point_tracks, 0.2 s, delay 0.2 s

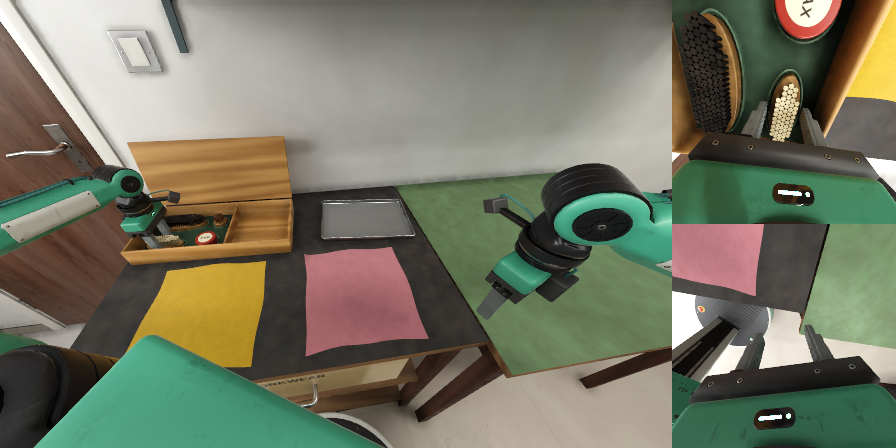R 281 133 391, 0 75 66, 88 -31 36, 60. L -515 54 678, 1 74 67, 13 66 -74, 49. Camera 523, 0 -74 -67
0: (539.6, 254.8, 0.311)
1: (482.8, 310.9, 0.376)
2: (511.8, 290.7, 0.405)
10: (139.4, 209.5, 0.598)
11: (157.6, 249.6, 0.653)
12: (167.6, 232.8, 0.704)

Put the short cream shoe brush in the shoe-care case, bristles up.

10: (139.5, 209.5, 0.598)
11: (159.3, 247.0, 0.660)
12: (166.4, 235.1, 0.697)
